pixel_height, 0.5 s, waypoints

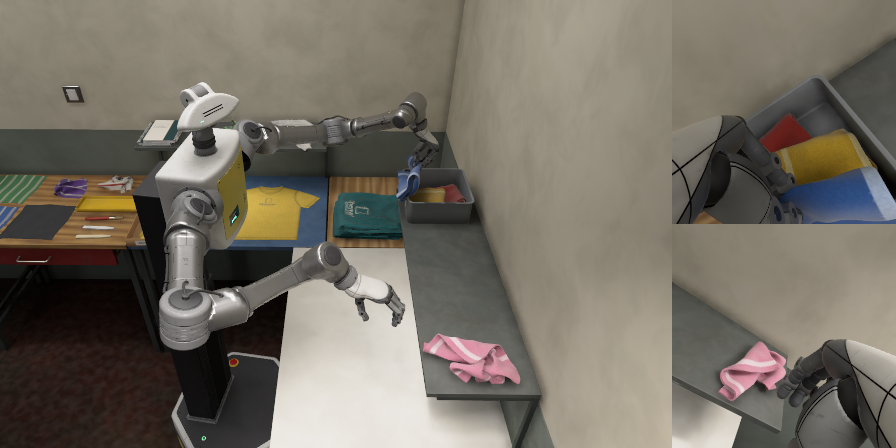R 115 989 914, 17 98 -3, 97 -18 -15, 59, tips 12 13 134, 24 88 136, 6 89 135, -11 89 131. L 310 980 1650, -31 95 -2, -95 -31 -7, 2, tips 16 -35 135, 25 -53 135, 9 -55 137, -11 -51 132. Base. Camera 1485, 0 61 80, 100 0 0

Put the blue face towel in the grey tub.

R379314496500500500501t499500500i500500500m500500500r500500500 L415168488500495502498t505463484i495519491m496513493r500499500 B501500500
